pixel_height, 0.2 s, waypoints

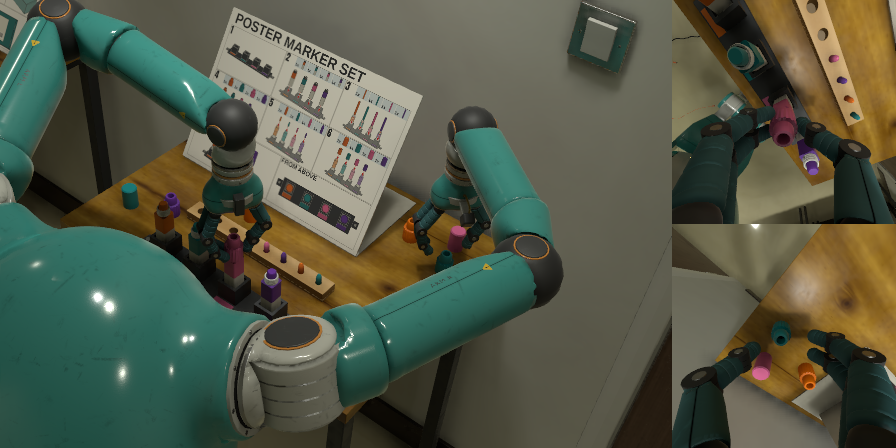R 257 997 1059, -1 100 1, -99 0 -13, 51, tips 0 -35 145, 12 34 146, -12 34 147. L -93 954 978, 0 100 0, 94 0 33, 21, tips 0 20 145, 12 -18 146, -12 -17 147. Base. Camera 1069, 5 67 74, 100 -7 0

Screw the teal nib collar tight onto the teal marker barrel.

R446241072500500500501t500500500i500500500m500500500 L234246115501552499485t500488496i500509497m500511497 B500500500
